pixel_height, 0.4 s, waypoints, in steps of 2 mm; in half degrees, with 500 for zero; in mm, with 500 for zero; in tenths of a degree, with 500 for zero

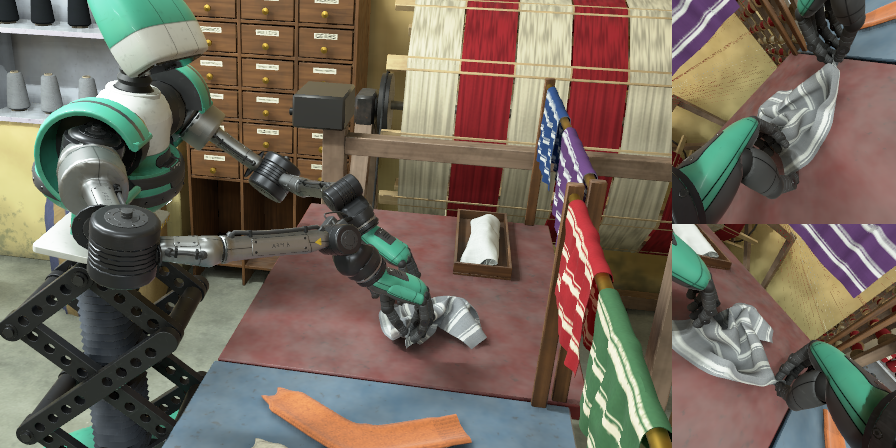R 142 646 1083, 12 99 2, 98 -13 15, 0, tips 16 42 122, 21 57 125, 4 57 124, -13 53 122, -28 55 109. L 126 679 1268, 4 100 -1, -92 4 40, 40, tips 15 -19 124, 21 -74 126, 4 -75 125, -12 -75 122, -28 -77 109. Base. Camera 1513, 1 39 92, 100 -3 0

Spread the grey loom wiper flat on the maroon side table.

R406328433t500505498i500496499m500500500r500500500l500500500 L388302408500500500500t500500500i500500500m501500500r500500500l500500500 B500500500
